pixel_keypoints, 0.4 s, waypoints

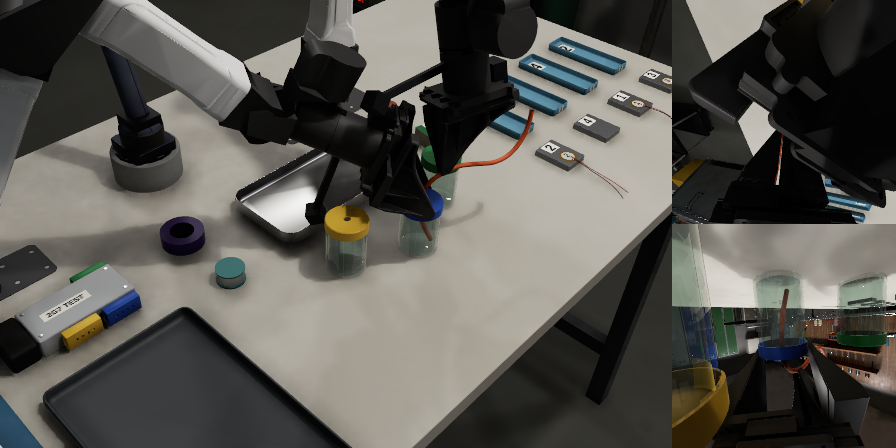R 111 -29 952, 92 35 20, 3 -56 83, 54. L 133 -73 935, 17 86 48, -39 -39 83, 4. Camera 669, 1 -76 -65

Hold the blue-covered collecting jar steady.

R500412500587487502584444499 L580286494602410497610417501
